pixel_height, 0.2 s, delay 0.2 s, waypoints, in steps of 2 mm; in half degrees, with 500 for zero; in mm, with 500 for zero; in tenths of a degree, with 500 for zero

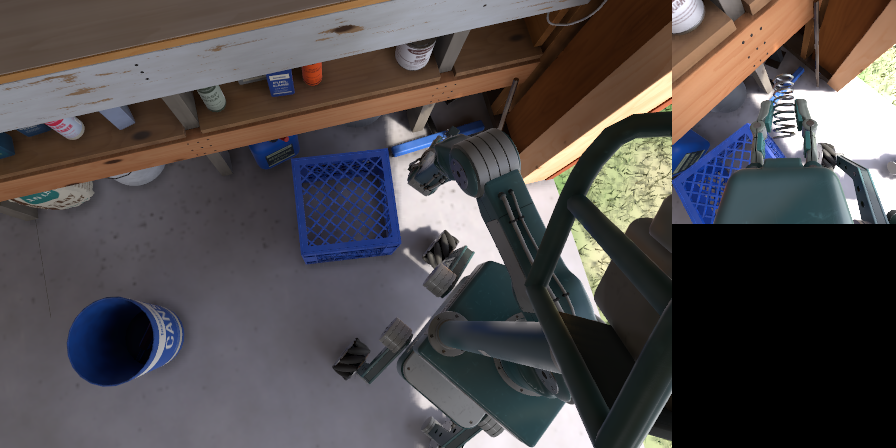R 306 1271 473, 40 61 69, 87 -1 -50, 23. Base. Camera 1851, 1 98 19, 100 -1 0

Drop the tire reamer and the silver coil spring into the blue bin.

R443142290500499500477 B383501511
